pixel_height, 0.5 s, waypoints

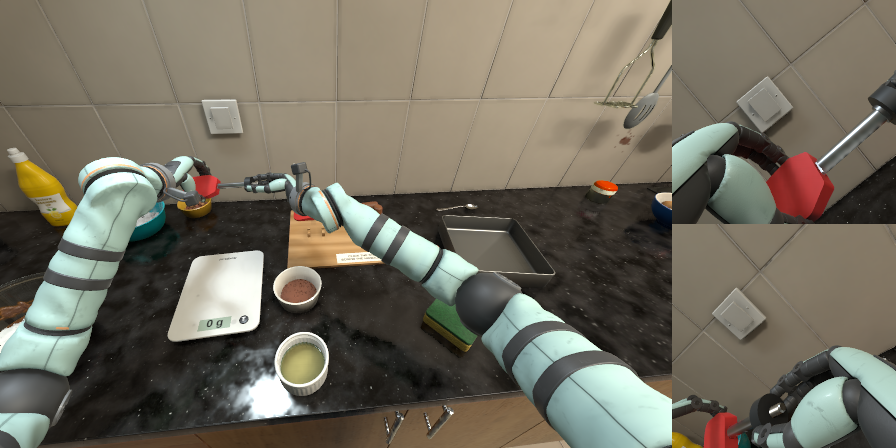R -173 296 496, -100 7 5, 6 17 98, 26, tips 14 21 106, 20 60 107, 4 58 107. L -284 303 501, 12 85 52, 9 51 -85, 46, tips 8 -11 104, 18 -69 105, 3 -70 105. Base. Head -6 33. Camera 498, 1 63 78, 100 -1 0

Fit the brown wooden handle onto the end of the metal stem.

R253184202500500500507t500496499i500503499m500504499 L203185195500500500484t504470493i499517498m500513497 B500500500 E505499
